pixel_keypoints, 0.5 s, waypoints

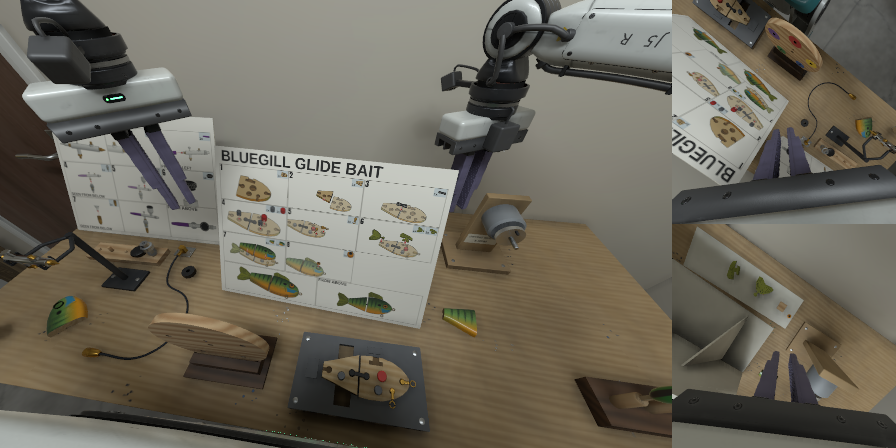R 236 -42 441, 5 75 66, 96 -22 18, 18. L -253 -44 363, 0 70 72, -80 43 -42, 13. Base. Head 7 46. Camera 458, 0 -69 -72

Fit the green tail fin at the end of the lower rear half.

R551414821538476786553479753 L296345501333464501355453500 B500500500 E499500
